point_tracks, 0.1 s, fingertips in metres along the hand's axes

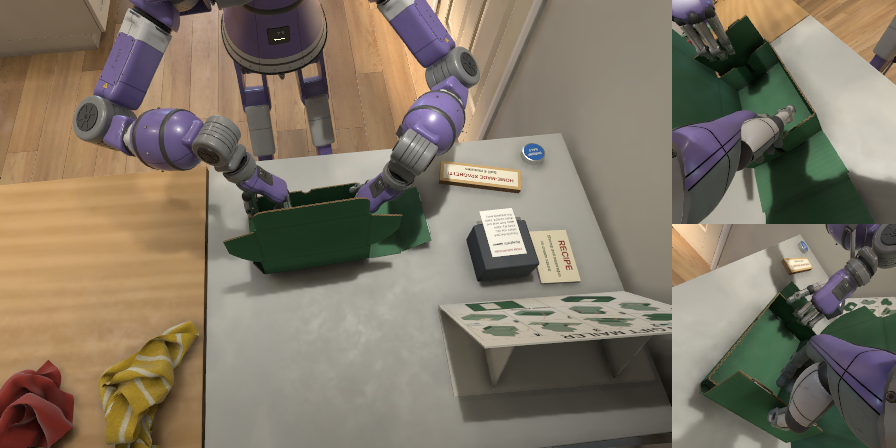R -152 -21 1020, -20 68 70, 97 4 24, 29, tips 15 20 124, 21 64 125, 4 65 125, -13 66 122. L 107 -37 1099, 30 38 87, 92 -35 -16, 0, tips 64 -96 80, 23 -81 105, 5 -84 111, -13 -77 106. Base. Camera 1030, -1 -46 -89
0: (269.9, 170.7, 0.936)
1: (252.2, 212.8, 1.014)
2: (275.3, 213.9, 1.026)
3 thumb: (0.015, 0.020, 0.124)
4 index: (0.021, 0.064, 0.125)
5 middle: (0.004, 0.065, 0.125)
6 ring: (-0.013, 0.066, 0.122)
10: (368.8, 183.3, 0.994)
11: (385.4, 205.4, 1.097)
12: (377.3, 208.5, 1.100)
13 thumb: (0.064, -0.096, 0.080)
14 index: (0.023, -0.081, 0.105)
15 middle: (0.005, -0.084, 0.111)
16 ring: (-0.013, -0.077, 0.106)
base: (0.000, 0.000, 0.000)

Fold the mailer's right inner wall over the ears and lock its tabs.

0: (252.3, 170.9, 0.922)
1: (237.5, 214.2, 1.005)
2: (271.7, 213.0, 1.015)
3 thumb: (0.016, 0.007, 0.123)
4 index: (0.021, 0.078, 0.125)
5 middle: (0.004, 0.078, 0.125)
6 ring: (-0.012, 0.077, 0.122)
10: (367.9, 187.1, 1.005)
11: (386.0, 206.7, 1.108)
12: (378.0, 209.9, 1.112)
13 thumb: (0.064, -0.097, 0.080)
14 index: (0.025, -0.085, 0.107)
16 ring: (-0.016, -0.081, 0.108)
